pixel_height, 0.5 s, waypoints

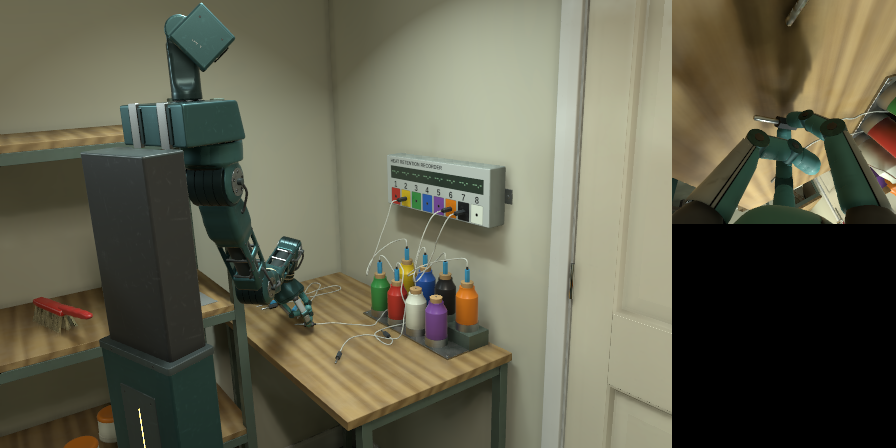R -128 725 1624, 43 90 -3, 90 -43 -7, 19, tips 0 29 107, 11 6 152, -11 6 152. Base. Camera 755, -1 25 97, 100 5 0

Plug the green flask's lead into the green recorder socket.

R305315050499559499499t500500500i479488485m521488485 B500500500
